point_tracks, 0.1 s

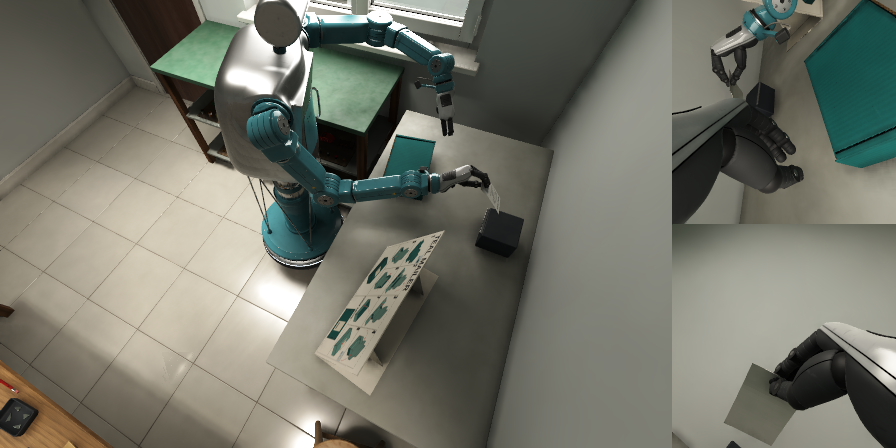R 459 -125 1022, 91 29 28, 39 -42 -82, 0, tips 15 43 123, 21 52 126, 6 52 125. L 404 -349 1213, 30 50 81, -4 -84 54, 16, tips 15 -31 125, 21 -63 126, 4 -63 125. Base. Camera 1805, -6 -51 -86
0: (450.9, 169.7, 0.988)
1: (480.0, 184.4, 1.030)
2: (484.8, 181.1, 1.014)
3: (0.015, 0.043, 0.123)
4: (0.021, 0.052, 0.126)
5: (0.006, 0.052, 0.125)
10: (443.2, 102.6, 1.116)
11: (443.2, 125.2, 1.223)
12: (445.4, 132.0, 1.204)
13: (0.015, -0.031, 0.125)
14: (0.021, -0.063, 0.126)
15: (0.004, -0.063, 0.125)
base: (0.000, 0.000, 0.000)

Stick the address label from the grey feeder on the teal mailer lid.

0: (450.2, 169.3, 0.987)
1: (479.3, 184.0, 1.029)
2: (484.1, 180.6, 1.012)
3: (0.018, 0.068, 0.111)
4: (0.019, 0.030, 0.114)
5: (0.005, 0.041, 0.119)
10: (442.5, 102.1, 1.115)
11: (442.6, 124.8, 1.222)
12: (444.9, 131.6, 1.202)
13: (0.015, -0.031, 0.124)
15: (0.003, -0.063, 0.125)
base: (-0.030, 0.010, -0.052)
